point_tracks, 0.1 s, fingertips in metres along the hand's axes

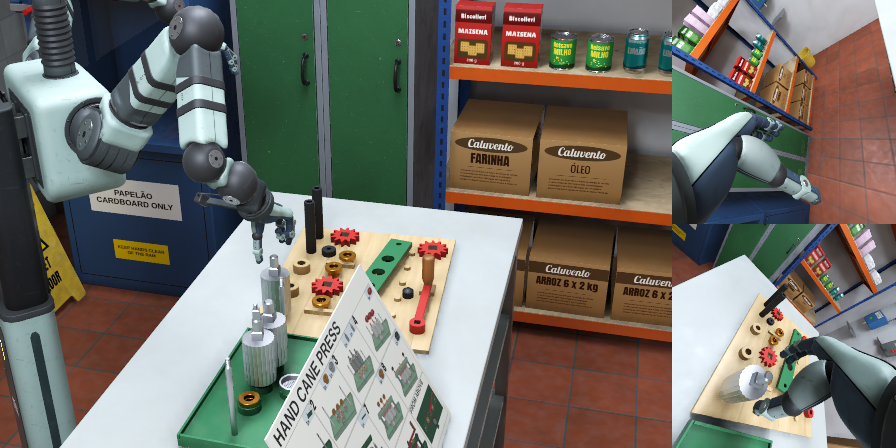R -115 43 1736, 3 88 48, 54 -42 73, 66, tips 13 0 104, 20 79 105, 5 79 105, -8 34 56. L -294 -368 2350, 2 88 47, -87 25 -43, 81, tips 13 10 103, 18 -89 104, 3 -89 105, -11 -90 102. Base. Camera 1013, -3 -88 -47
0: (267.1, 187.6, 1.678)
1: (257.3, 257.2, 1.705)
2: (285.2, 236.6, 1.767)
3 thumb: (0.013, 0.000, 0.104)
4 index: (0.020, 0.079, 0.105)
5 middle: (0.005, 0.079, 0.105)
6 ring: (-0.008, 0.034, 0.056)
10: (211.3, 25.6, 2.294)
11: (196.4, 77.2, 2.328)
12: (234.1, 69.7, 2.371)
13 thumb: (0.013, 0.010, 0.103)
14 index: (0.018, -0.089, 0.104)
15 middle: (0.003, -0.089, 0.105)
16 ring: (-0.011, -0.090, 0.102)
base: (0.000, 0.000, 0.000)

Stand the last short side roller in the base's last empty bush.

0: (267.8, 190.4, 1.682)
1: (257.7, 259.9, 1.708)
2: (285.7, 239.3, 1.771)
4 index: (0.020, 0.078, 0.105)
10: (211.4, 25.6, 2.294)
11: (196.5, 77.2, 2.328)
12: (234.2, 69.7, 2.372)
